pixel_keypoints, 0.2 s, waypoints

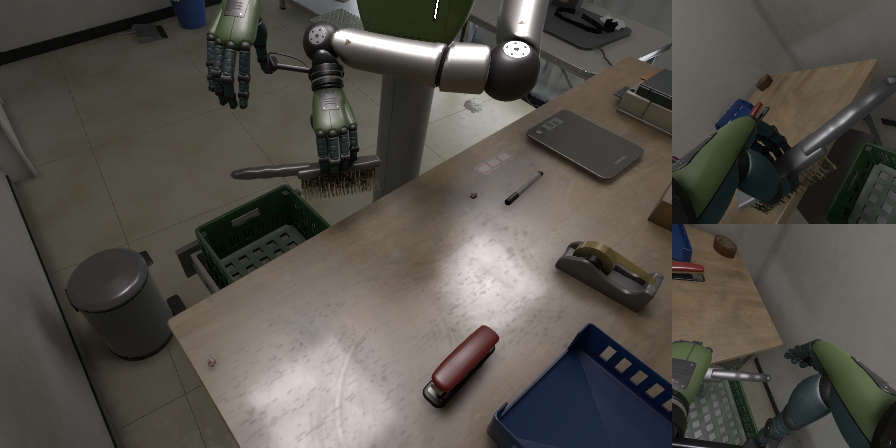R -141 -239 751, 1 67 74, -25 72 -65, 96, tips 15 -12 123, 21 106 124, 4 106 125, -13 107 122, -28 104 102. L -18 -112 845, 4 80 59, -13 -58 80, 30, tips 15 -24 124, 21 -68 125, 4 -68 125, -12 -67 121, -28 -65 109. Camera 1551, 0 -67 -74

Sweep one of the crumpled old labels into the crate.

R405179500 L505300479504386480506399494t501461484i499522493m501512496r500507498l500500500
